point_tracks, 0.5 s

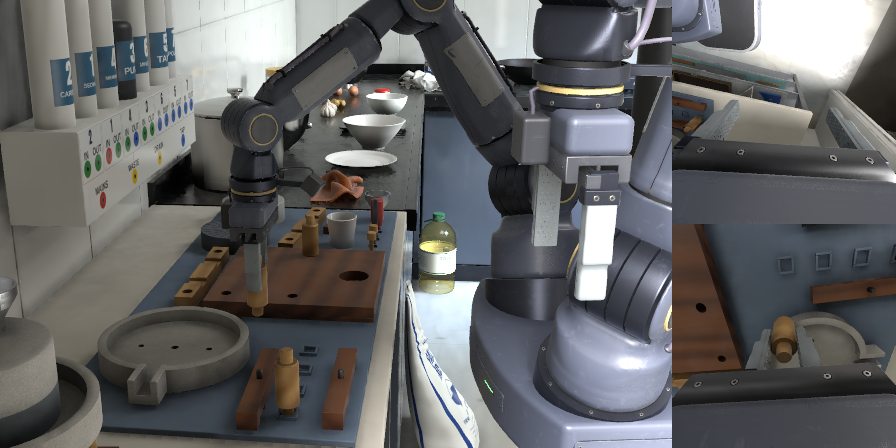R -114 78 1236, 0 95 30, -13 30 -95, 29. L 182 25 678, 1 95 30, 4 30 -95, 110. Base. Camera 565, 0 -95 -30
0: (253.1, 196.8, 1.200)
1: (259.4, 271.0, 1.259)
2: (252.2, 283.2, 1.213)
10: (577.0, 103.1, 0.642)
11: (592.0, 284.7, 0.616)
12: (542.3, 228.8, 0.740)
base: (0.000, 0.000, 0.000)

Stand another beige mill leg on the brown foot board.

0: (227.6, 177.9, 1.304)
1: (232.4, 250.2, 1.350)
2: (229.3, 254.4, 1.331)
10: (576.8, 102.8, 0.642)
11: (591.6, 284.3, 0.616)
12: (542.0, 228.6, 0.740)
